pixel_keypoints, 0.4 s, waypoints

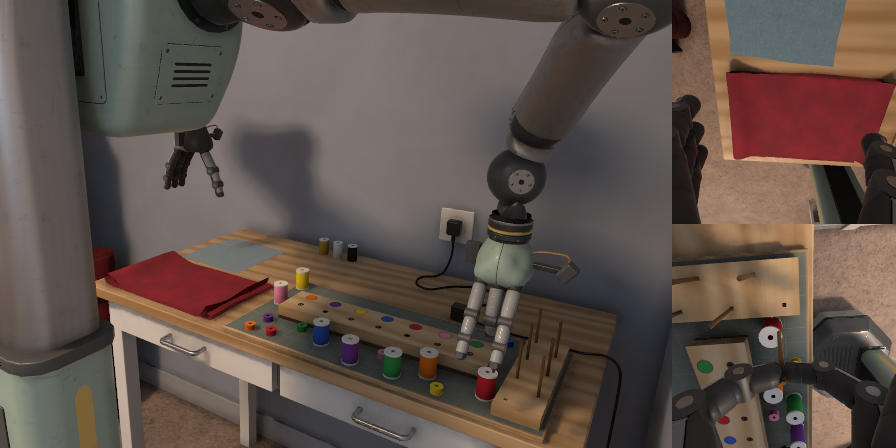R 237 160 797, -3 96 28, -51 23 -83, 0, tips 0 -11 128, 23 95 136, 0 6 131, -23 95 136. L -335 -91 1296, -3 96 28, 85 18 -50, 126, tips 0 76 145, 23 -74 147, 0 -74 147, -23 -74 147. Base. Camera 501, 3 -96 -28

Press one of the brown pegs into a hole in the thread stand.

R608515580604618577599626574t500517487i500489507m500472475r500489507 L358367501 B500500500
